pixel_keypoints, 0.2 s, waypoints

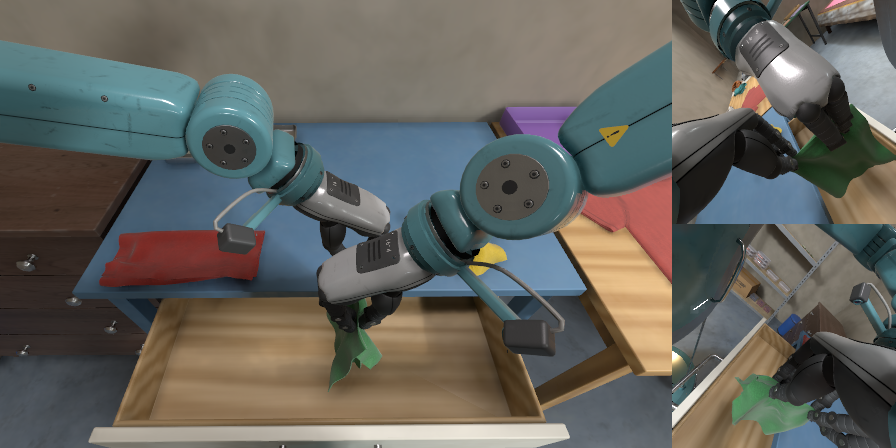R 19 109 356, -3 66 75, -100 -7 3, 1, tips 14 33 126, 20 50 125, 5 49 127. L 24 48 409, 3 66 75, -100 8 -2, 0, tips 15 -38 125, 23 -51 126, 3 -50 126. Base. Head 0 49. Camera 1268, 0 -66 -75

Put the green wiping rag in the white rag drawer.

R525560508523650506508647506t503520494i499490496m500492496 L519462507510560506525559506t501482493i498512495m501506497
